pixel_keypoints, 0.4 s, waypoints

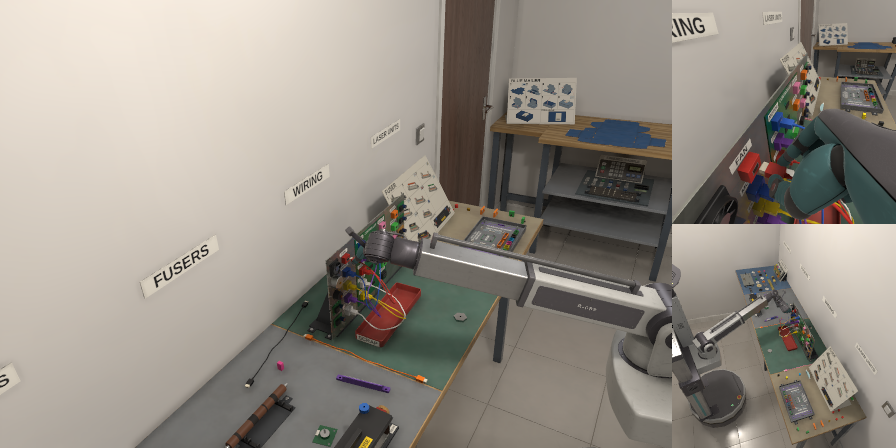R 64 109 1567, -49 54 68, 53 -43 73, 0, tips 16 37 120, 16 64 122, 7 33 70, -8 29 64, -17 31 56. Base. Camera 1964, -6 -88 -47

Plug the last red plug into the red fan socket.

R540522501516555502520551502t500507498i501492498m500500500r500500500l501500501 B500500500
